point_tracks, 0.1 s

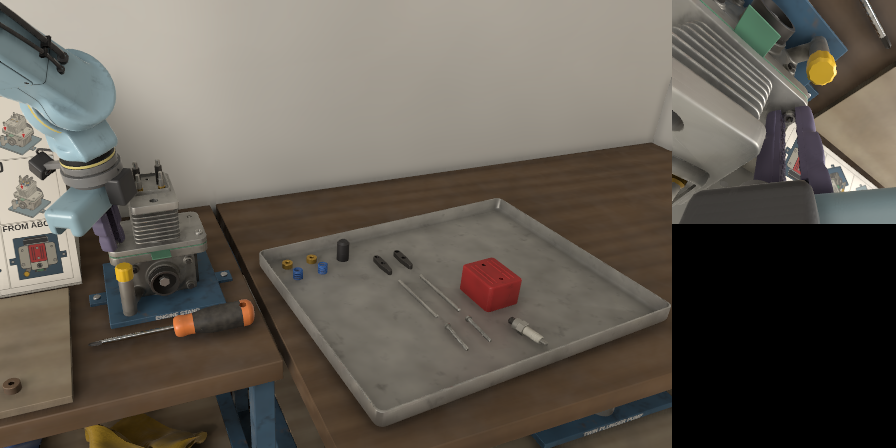R -285 14 797, 6 81 58, -24 57 -78, 9. Base. Camera 507, 3 -88 -48
0: (85.9, 152.0, 0.728)
1: (118.7, 227.6, 0.809)
2: (107.0, 240.9, 0.786)
base: (0.000, 0.000, 0.000)

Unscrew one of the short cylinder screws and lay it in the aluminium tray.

0: (84.8, 153.6, 0.729)
1: (112.3, 231.0, 0.806)
2: (111.9, 239.9, 0.790)
